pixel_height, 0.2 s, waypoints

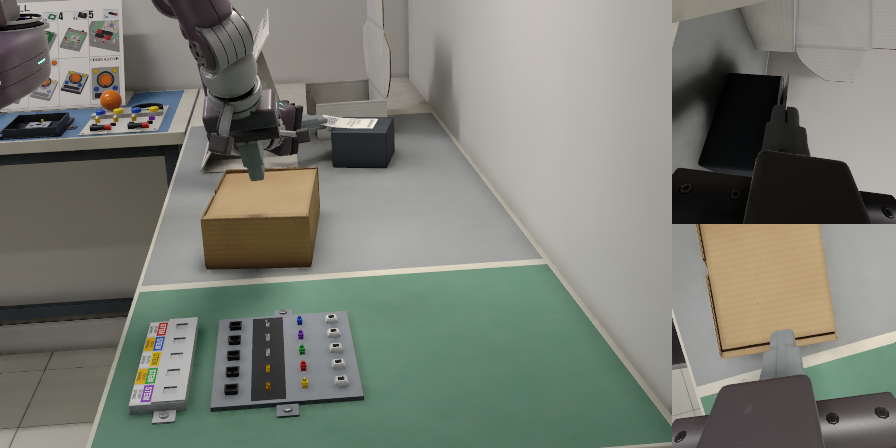R -127 362 1199, 9 88 47, 100 -8 -3, 0. L -53 430 1722, 67 9 74, 17 -98 -3, 0. Base. Camera 513, -1 35 94, 100 4 0

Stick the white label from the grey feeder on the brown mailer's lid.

R254166153500499500500 L313113100500500501499 B500500500
